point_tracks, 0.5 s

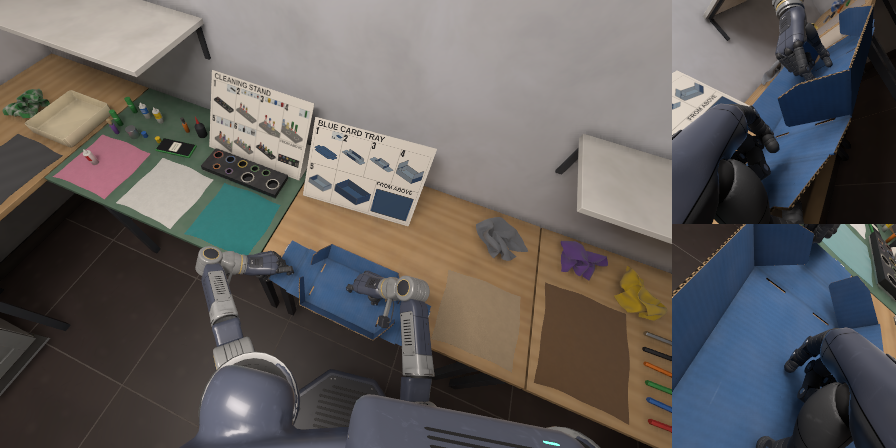R 84 236 1012, -4 50 87, -87 -44 21, 45, tips 13 6 123, 15 89 124, 6 43 74, -10 40 66, -21 39 60. L -174 172 1024, 43 41 81, -90 30 33, 29, tips 16 -16 107, 16 -77 107, 6 -43 74, -10 -40 66, -21 -39 60. Base. Camera 1004, 5 -50 -86
0: (365.6, 283.6, 0.908)
1: (369.8, 300.8, 1.005)
2: (351.9, 290.9, 1.019)
3: (0.013, 0.006, 0.123)
4: (0.015, 0.089, 0.124)
5: (0.006, 0.043, 0.074)
6: (-0.010, 0.040, 0.066)
7: (-0.021, 0.039, 0.060)
10: (259.0, 264.3, 0.927)
11: (275.7, 277.2, 1.031)
12: (288.2, 273.5, 1.016)
13: (0.016, -0.016, 0.107)
14: (0.016, -0.077, 0.107)
15: (0.006, -0.043, 0.074)
16: (-0.010, -0.040, 0.066)
17: (-0.021, -0.039, 0.060)
base: (0.000, 0.000, 0.000)

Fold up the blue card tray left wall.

0: (365.5, 285.2, 0.918)
1: (367.4, 301.0, 1.017)
2: (353.9, 293.4, 1.027)
3: (0.013, 0.016, 0.123)
10: (261.3, 254.2, 0.901)
11: (281.1, 270.6, 0.999)
12: (292.9, 269.0, 0.976)
13: (0.016, -0.017, 0.107)
15: (0.007, -0.043, 0.074)
16: (-0.011, -0.040, 0.066)
17: (-0.022, -0.039, 0.060)
